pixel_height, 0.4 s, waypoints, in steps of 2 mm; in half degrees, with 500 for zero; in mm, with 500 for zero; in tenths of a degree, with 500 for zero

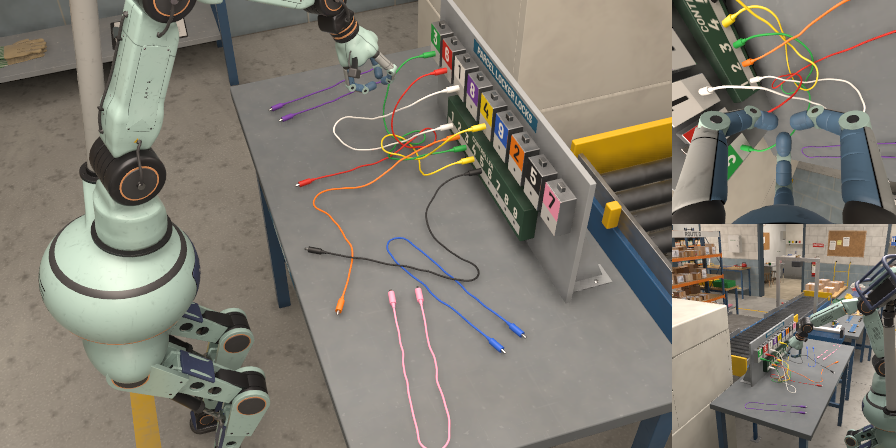R 37 1037 1500, 44 89 8, -76 32 57, 16, tips 0 -16 133, 14 8 132, -14 8 132. Base. Camera 2088, -4 70 72, 100 6 0

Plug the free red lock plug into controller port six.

R361101510510561526501t500499500i500501500m500500500
